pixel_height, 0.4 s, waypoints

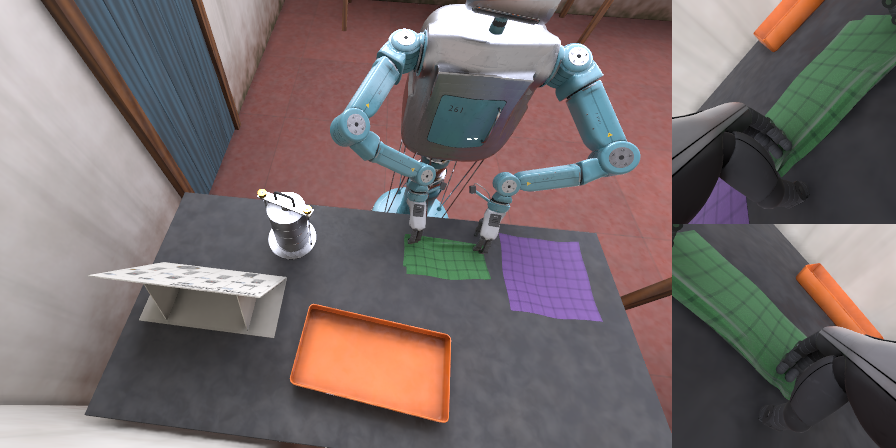R 288 948 536, -1 100 0, -11 0 -99, 44, tips 15 17 124, 21 76 125, 4 76 125. L 509 947 502, 0 100 0, 20 0 98, 44, tips 15 -17 124, 21 -76 126, 4 -76 125. Base. Camera 965, 1 86 51, 100 -2 0

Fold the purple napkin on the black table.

R413224036500500500501t500500500i500500500m500500500 L478232037500500500499t500500500i500500500m500500501
